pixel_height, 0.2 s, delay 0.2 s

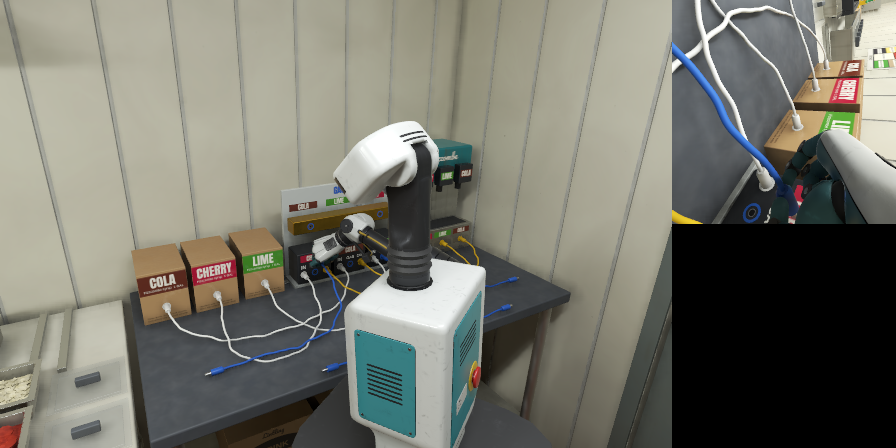R -55 647 1330, -24 75 61, -88 10 -47, 4, tips 19 33 107, 19 58 108, 7 45 62, -11 43 56, -22 42 51. Base. Camera 753, 0 35 94, 100 0 0

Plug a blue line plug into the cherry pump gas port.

R320278049499501501496t500507497i501492496m500500500r500500500l501500500 B500500500
